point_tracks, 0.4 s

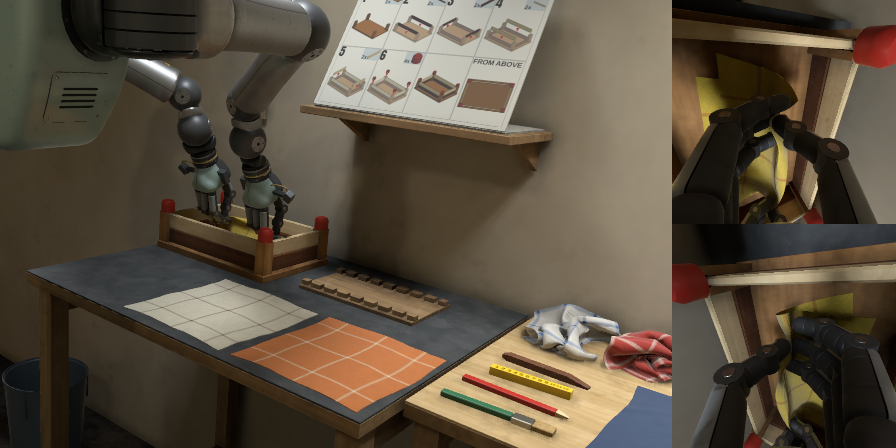R -138 14 1576, 19 80 57, -59 55 -59, 0, tips 0 -2 143, 23 17 145, 0 14 147, -23 6 145. L -267 -25 1679, 19 80 58, 58 -56 59, 0, tips 0 -3 142, 23 -3 144, 0 -20 146, -23 -13 145. Base. Camera 480, 9 -97 -24
0: (260.6, 184.9, 1.508)
1: (276.7, 226.9, 1.582)
2: (271.0, 231.9, 1.570)
3: (0.000, -0.002, 0.143)
4: (0.023, 0.017, 0.145)
5: (0.000, 0.014, 0.147)
6: (-0.023, 0.006, 0.145)
10: (208.9, 170.6, 1.610)
11: (226.4, 210.2, 1.685)
12: (220.8, 214.9, 1.673)
13: (0.000, -0.003, 0.142)
14: (0.023, -0.003, 0.144)
15: (0.000, -0.020, 0.146)
16: (-0.023, -0.013, 0.145)
base: (0.000, 0.000, 0.000)

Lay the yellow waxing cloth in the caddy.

0: (262.6, 188.0, 1.516)
1: (278.9, 229.2, 1.590)
2: (273.3, 234.3, 1.579)
3: (0.000, 0.006, 0.138)
4: (0.023, 0.017, 0.144)
5: (0.000, 0.005, 0.144)
6: (-0.023, 0.003, 0.144)
10: (211.7, 172.8, 1.618)
11: (229.0, 212.1, 1.693)
12: (223.4, 216.7, 1.681)
13: (0.000, -0.010, 0.138)
14: (0.023, -0.003, 0.143)
15: (0.000, -0.012, 0.144)
16: (-0.023, -0.011, 0.145)
